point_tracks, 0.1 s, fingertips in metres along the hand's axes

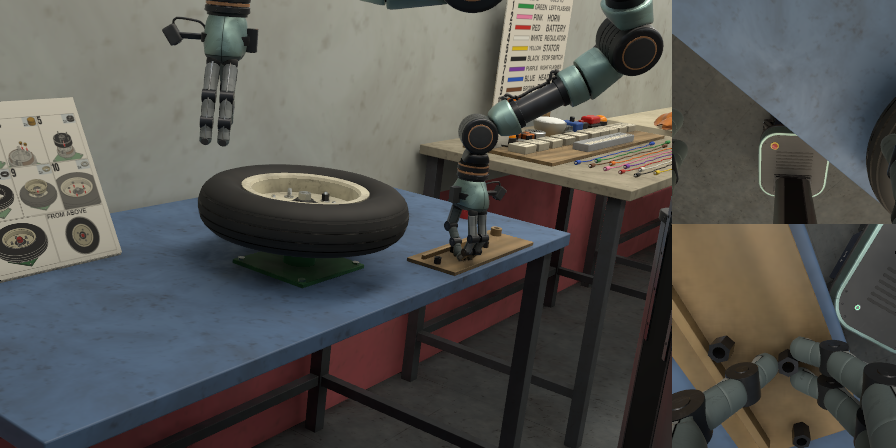R 248 53 1759, -9 96 27, 51 28 -82, 8, tips 0 -13 145, 12 12 146, -12 12 147. L -157 -136 1221, -9 96 27, -1 -27 96, 126, tips 0 75 145, 12 -74 147, -12 -74 147. Base. Camera 528, 9 -96 -27
0: (469.1, 190.9, 1.726)
1: (456.7, 247.7, 1.770)
2: (465.4, 252.0, 1.748)
3 thumb: (0.000, -0.013, 0.145)
4 index: (0.012, 0.012, 0.146)
5 middle: (-0.012, 0.012, 0.147)
10: (225.2, 34.6, 1.189)
11: (226.3, 115.5, 1.291)
12: (213.8, 132.9, 1.151)
13 thumb: (0.000, 0.075, 0.145)
14 index: (0.012, -0.074, 0.147)
15 middle: (-0.012, -0.074, 0.147)
base: (0.000, 0.000, 0.000)

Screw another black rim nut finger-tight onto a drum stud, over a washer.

0: (469.0, 190.9, 1.726)
1: (457.8, 248.3, 1.767)
2: (464.1, 251.4, 1.751)
3 thumb: (0.000, -0.008, 0.145)
4 index: (0.012, 0.008, 0.146)
5 middle: (-0.012, 0.007, 0.147)
10: (225.0, 34.6, 1.189)
11: (226.1, 115.4, 1.291)
12: (213.6, 132.9, 1.151)
